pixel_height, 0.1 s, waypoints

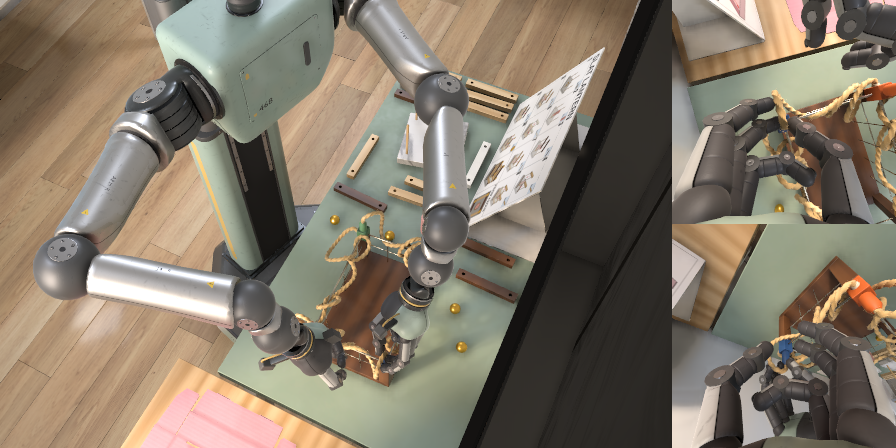R -75 1264 479, 36 93 11, -29 0 96, 24, tips 0 -22 145, 23 24 147, 0 20 147, -23 -21 97. L 18 1287 504, -33 88 -33, -68 1 73, 3, tips 0 12 146, 23 -19 147, 0 -9 146, -23 22 97. Base. Camera 1442, -5 85 52, 100 6 0

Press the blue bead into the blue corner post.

R335362178500500500501t500500500i500500499m500501500r500500501 L386353145502500500497t500489497i500500500m500516494r500500501 B500500501
